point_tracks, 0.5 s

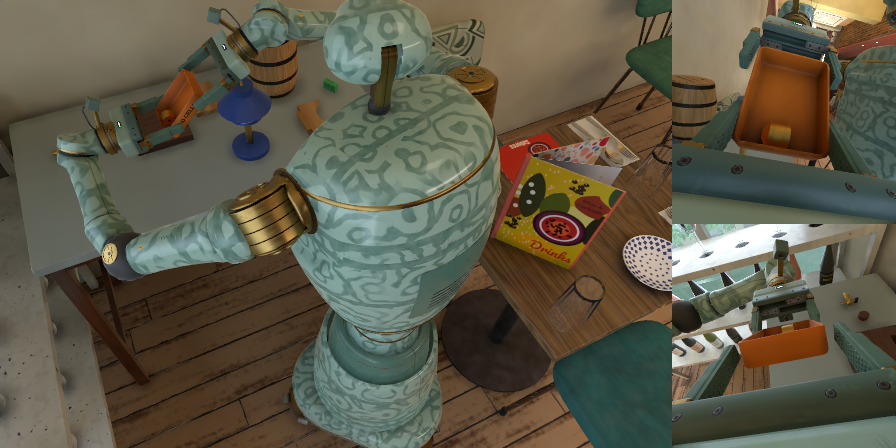R -302 -290 1119, -80 57 17, -42 -74 52, 110. L -355 -239 1149, 90 -41 15, 42 74 -52, 90. Base. Camera 1850, 2 -59 -81
0: (235.4, 49.6, 1.099)
1: (200.3, 104.6, 1.086)
2: (183.0, 67.0, 1.153)
10: (117.2, 133.7, 1.131)
11: (177.4, 129.0, 1.120)
12: (164.2, 96.9, 1.177)
base: (0.000, 0.000, 0.000)

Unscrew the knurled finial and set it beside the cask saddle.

0: (258.0, 38.4, 1.100)
1: (223.1, 93.2, 1.087)
2: (204.6, 56.2, 1.154)
10: (107.8, 149.6, 1.152)
11: (167.3, 145.2, 1.150)
12: (155.6, 116.0, 1.202)
